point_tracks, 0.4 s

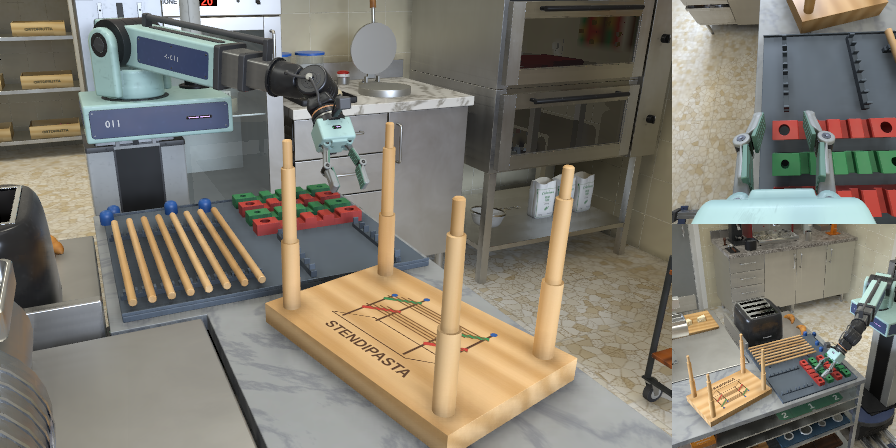R 25 -81 1186, 27 89 -37, -92 13 -37, 49. Base. Camera 437, 0 -93 -36
0: (330.8, 129.3, 1.231)
1: (364.0, 179.2, 1.199)
2: (331.1, 183.0, 1.174)
base: (0.000, 0.000, 0.000)

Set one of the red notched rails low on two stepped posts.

0: (330.4, 130.6, 1.232)
1: (364.0, 180.3, 1.201)
2: (331.1, 184.6, 1.176)
